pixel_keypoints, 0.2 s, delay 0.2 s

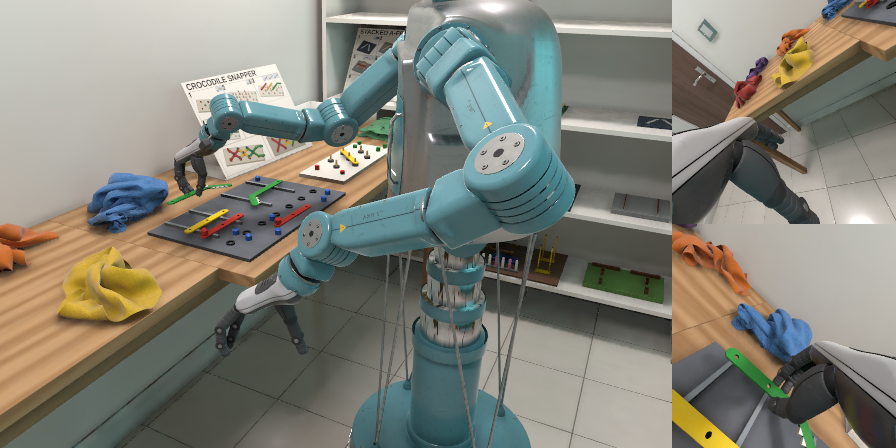R -345 -82 1397, 0 91 40, -90 -18 41, 14, tips 15 32 124, 24 61 125, 6 62 125. L -111 190 900, 0 91 41, 100 2 -6, 96, tips 15 12 123, 21 -106 124, 4 -106 125. Base. Camera 569, 0 -91 -41

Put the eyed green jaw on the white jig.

R385357548392426549385425544t501508498i499496499m500497499 L424580500465682500392678500 B500500500
